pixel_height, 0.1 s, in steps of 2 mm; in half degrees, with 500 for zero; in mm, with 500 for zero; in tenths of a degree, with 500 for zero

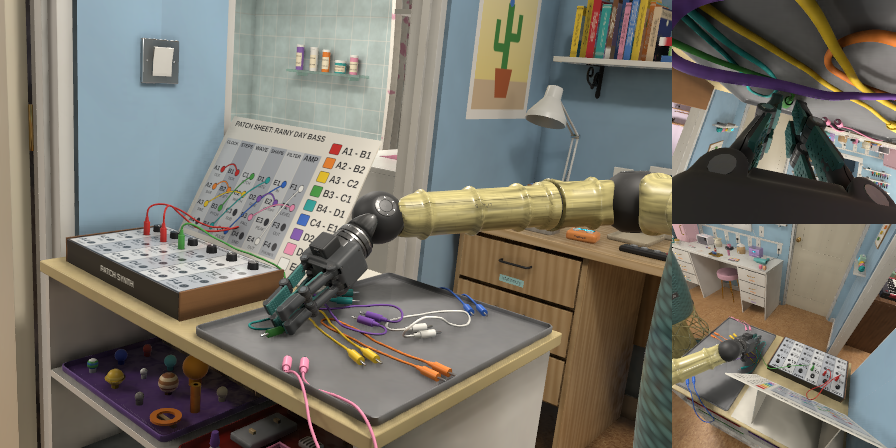R -48 360 944, -59 52 -62, 72 0 -69, 16. Base. Camera 1217, 2 23 97, 100 -8 0

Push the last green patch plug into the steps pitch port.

R284313427500500499499 B500500500
